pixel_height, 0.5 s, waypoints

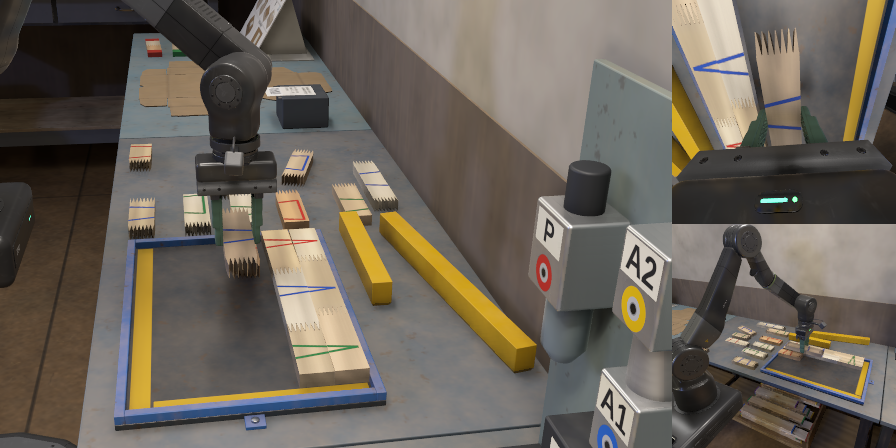R -132 528 1136, 0 100 1, -98 0 -18, 42. Base. Camera 619, 1 41 91, 100 -2 0

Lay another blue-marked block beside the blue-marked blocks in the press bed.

R252277063499499500490 B500500500
